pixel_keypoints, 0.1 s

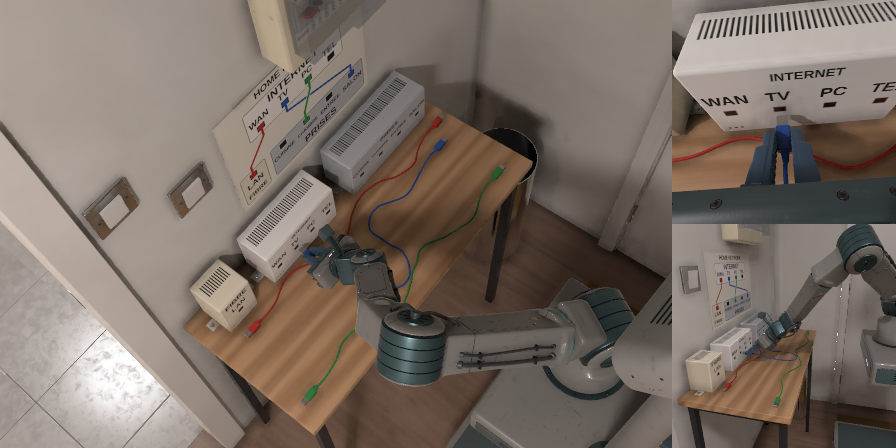R -52 68 1702, -53 -10 84, 63 -71 31, 14. Base. Camera 1574, -10 -48 -87

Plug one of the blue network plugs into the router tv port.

R503555500470549502476539499 B500500500
